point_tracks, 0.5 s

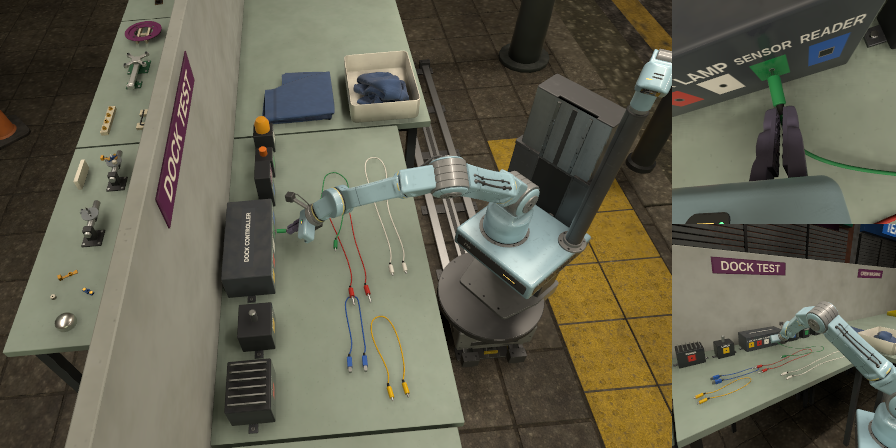R -137 13 1607, -74 41 54, 3 -77 63, 4. Base. Camera 1297, -5 -63 -77
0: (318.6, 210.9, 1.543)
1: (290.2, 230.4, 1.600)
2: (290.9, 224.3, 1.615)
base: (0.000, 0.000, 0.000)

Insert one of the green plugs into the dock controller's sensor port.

0: (314.3, 211.4, 1.543)
1: (286.1, 230.3, 1.601)
2: (286.7, 225.3, 1.614)
